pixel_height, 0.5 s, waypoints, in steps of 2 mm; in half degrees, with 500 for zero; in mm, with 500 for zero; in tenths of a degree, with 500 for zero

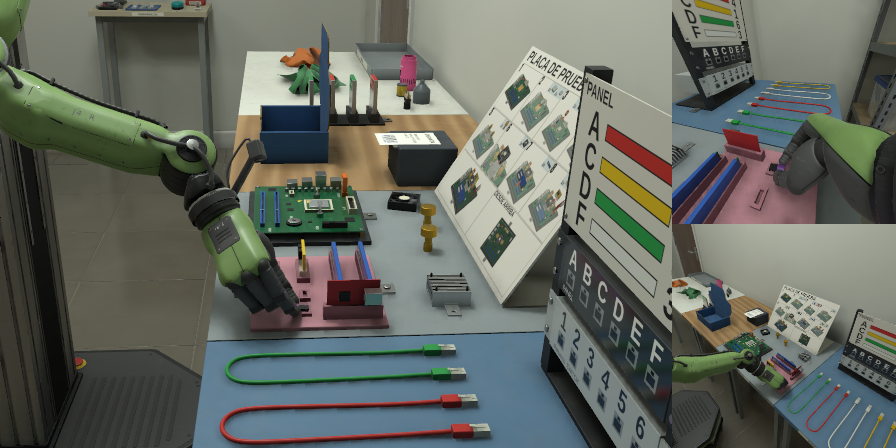R -47 454 813, 57 82 7, 12 0 -99, 2, tips 16 34 123, 16 58 124, 6 44 66, -10 42 58. Base. Camera 1273, 1 39 92, 100 -2 0

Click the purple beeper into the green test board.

R290279427500500500498t500501500i500498500m500500500r500500500 B500500500
